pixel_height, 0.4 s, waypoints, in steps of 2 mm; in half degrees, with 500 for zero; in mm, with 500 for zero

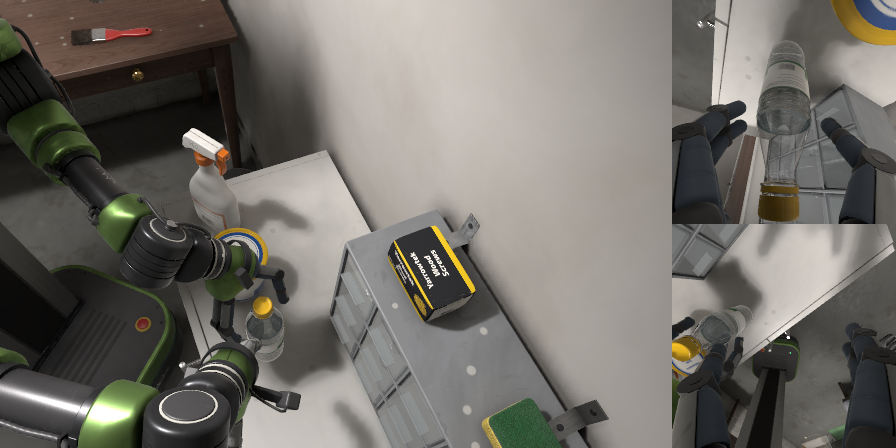R -66 696 129, 6 100 4, -16 5 -99, 126, tips 0 -75 146, 12 74 147, -12 74 147. L -55 784 274, 37 87 -32, 65 0 76, 82, tips 0 50 145, 12 -49 147, -12 -49 146. Camera 1778, 8 86 50, 100 -9 0

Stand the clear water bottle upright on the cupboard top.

R241397541500500500500 L229273541500500500501t500501500i500499500m500500500
